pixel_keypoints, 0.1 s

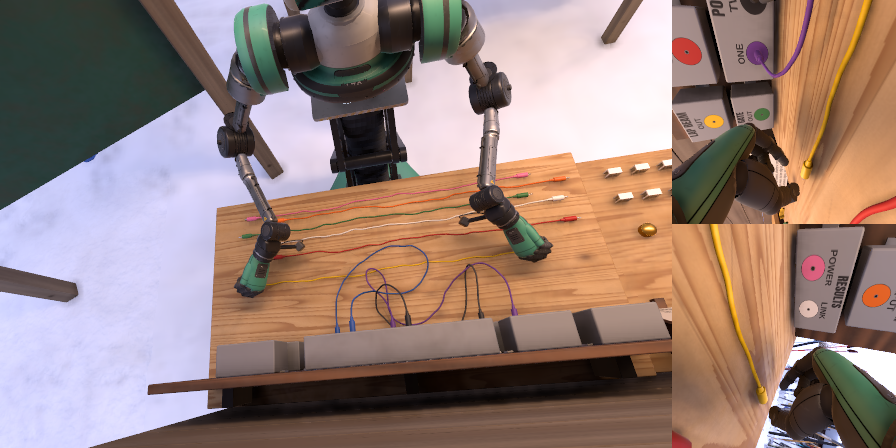R -274 183 1053, -67 33 66, 9 93 -37, 13, tips 15 27 124, 15 67 125, 6 44 74, -10 40 66, -22 39 60. L 545 61 940, 88 11 47, -8 -93 37, 14, tips 15 -27 125, 15 -67 126, 6 -43 74, -10 -41 66, -22 -39 59. Base. Camera 1021, -18 -35 -92

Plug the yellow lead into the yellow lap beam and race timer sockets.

R430576500408584499408596502t500501500i500498500m500500500r500500500l500500500 L673527500700526499704540502t500498500i500501500m500500501r500500500l500499500 B500500500
